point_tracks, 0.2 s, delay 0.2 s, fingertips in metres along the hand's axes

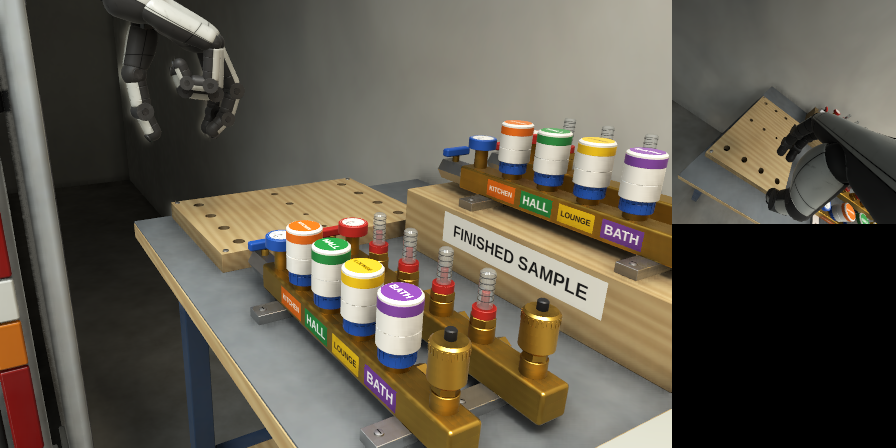R -214 -139 816, -2 94 34, 87 -15 47, 60, tips 21 26 177, 34 107 178, 9 107 178, -14 57 94, -30 55 85. Base. Camera 1202, 2 -94 -34
0: (174.8, 32.8, 0.776)
1: (152.1, 125.5, 0.797)
2: (208.9, 121.4, 0.835)
3 thumb: (0.021, 0.026, 0.177)
4 index: (0.034, 0.107, 0.178)
5 middle: (0.009, 0.107, 0.178)
6 ring: (-0.014, 0.057, 0.094)
7 little: (-0.030, 0.055, 0.085)
base: (0.000, 0.000, 0.000)

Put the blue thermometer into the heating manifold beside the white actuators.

done
